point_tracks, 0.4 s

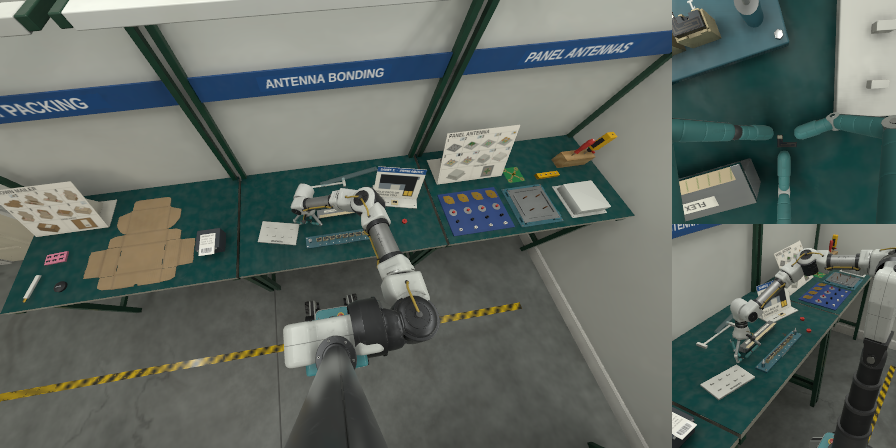R -148 -4 1294, 0 46 89, -79 -55 28, 28, tips 0 -20 167, 17 10 168, -18 10 168. Base. Camera 1160, 0 -41 -91
0: (307.2, 211.8, 1.188)
1: (312.5, 224.6, 1.287)
2: (306.3, 220.0, 1.301)
3: (0.000, -0.020, 0.167)
4: (0.017, 0.010, 0.168)
5: (-0.018, 0.010, 0.168)
base: (0.000, 0.000, 0.000)

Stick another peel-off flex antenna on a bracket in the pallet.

0: (307.4, 212.3, 1.191)
1: (312.6, 225.0, 1.291)
2: (306.4, 220.5, 1.304)
4: (0.018, 0.010, 0.168)
5: (-0.017, 0.010, 0.168)
